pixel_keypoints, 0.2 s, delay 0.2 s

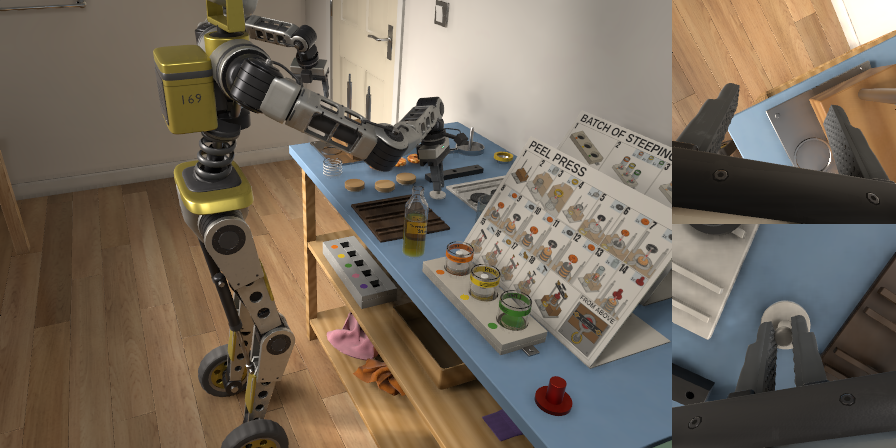R 278 -107 1548, 18 90 40, -46 43 -78, 14. L -71 -426 1861, 11 60 79, 96 14 -25, 72. Base. Camera 716, 0 -87 -49

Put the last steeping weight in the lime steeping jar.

R605358438612423438608429441 L472259500 B500500500
